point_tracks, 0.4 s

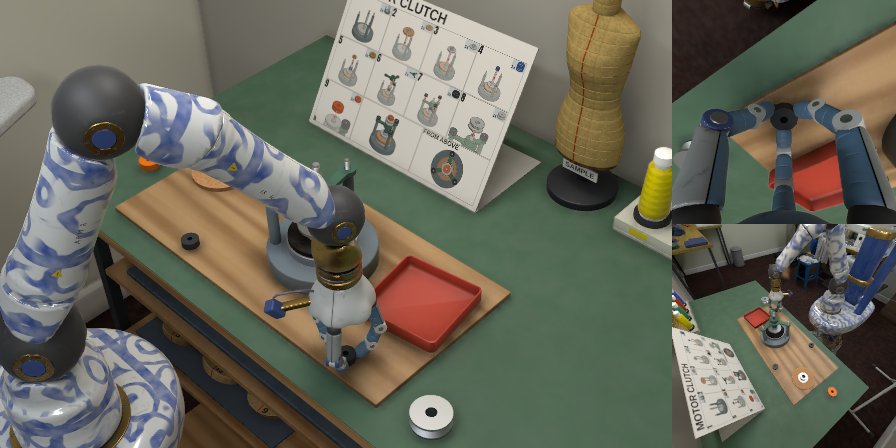R 13 178 1385, 6 75 66, 27 -65 71, 23, tips 0 -20 146, 17 10 146, -17 10 146. Base. Camera 1872, -5 -75 -66
0: (339.8, 290.2, 1.306)
1: (340.4, 363.0, 1.370)
2: (348.7, 339.9, 1.401)
3: (0.000, -0.020, 0.146)
4: (0.017, 0.010, 0.146)
5: (-0.017, 0.010, 0.146)
base: (0.000, 0.000, 0.000)

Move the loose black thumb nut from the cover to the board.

0: (339.8, 290.1, 1.306)
1: (340.4, 363.3, 1.369)
2: (348.6, 339.5, 1.401)
3: (0.000, -0.021, 0.146)
4: (0.018, 0.010, 0.146)
5: (-0.018, 0.010, 0.146)
